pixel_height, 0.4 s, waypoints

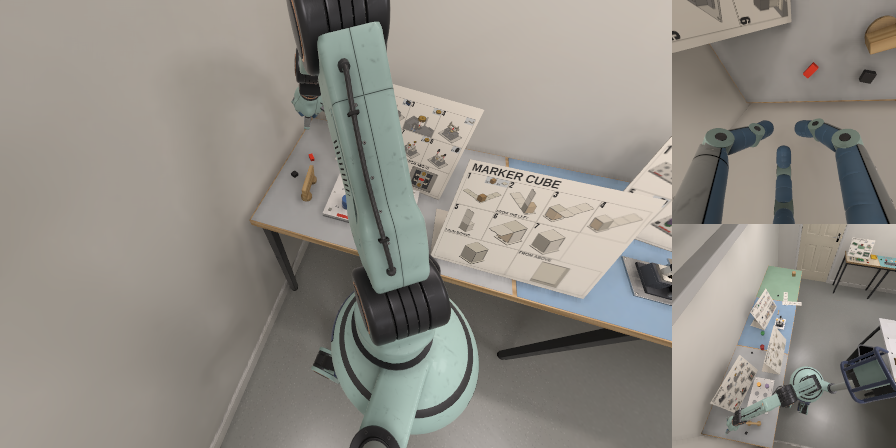R -95 519 762, -15 86 48, -89 10 -45, 28, tips 0 -22 146, 19 11 146, -19 11 147. Base. Head -63 57. Camera 708, 0 84 54, 100 0 0

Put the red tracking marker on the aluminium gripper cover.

R307140092448513489500t500500499i500500500m500500500 E500500
